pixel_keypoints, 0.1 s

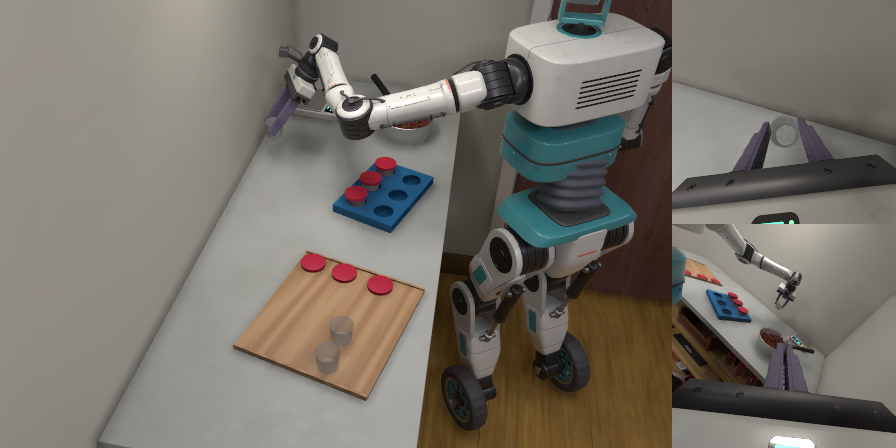R 515 -476 1972, -96 27 2, -24 -87 44, 3. L -178 -274 1889, -57 72 40, -24 -61 76, 50. Base. Camera 1091, 1 -78 -63

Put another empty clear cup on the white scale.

R716236500676256501674251499 L458300499433343498437360501 B500500493
